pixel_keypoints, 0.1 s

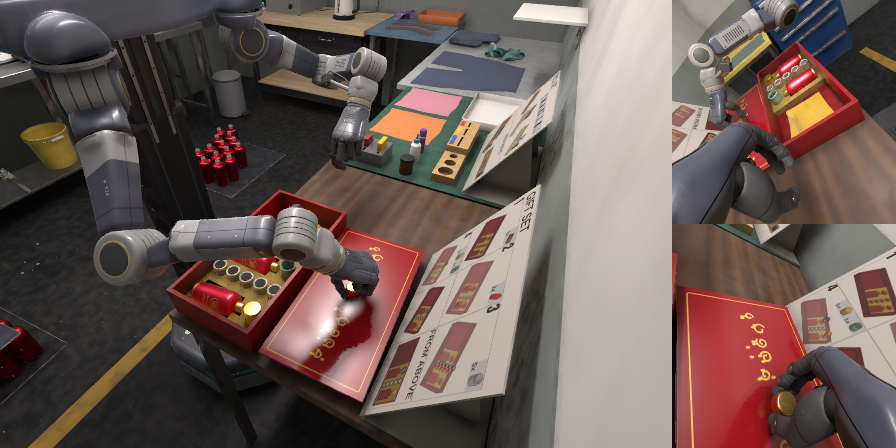R 37 136 725, 0 75 66, 93 -24 27, 16, tips 14 26 124, 24 57 125, 6 57 125, -9 41 58, -21 41 52. L 19 -164 909, 0 75 66, 41 -60 69, 22, tips 15 -28 124, 24 -65 125, 7 -65 125, -10 -40 66, -22 -39 59. Base. Camera 631, 0 -75 -66

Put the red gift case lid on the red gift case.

R520509452513578460522573455t504529490i497484494m500487493r499501499l500500500 L507340501509398503502412497t500500500i500500500m500500500l500500500 B500500500
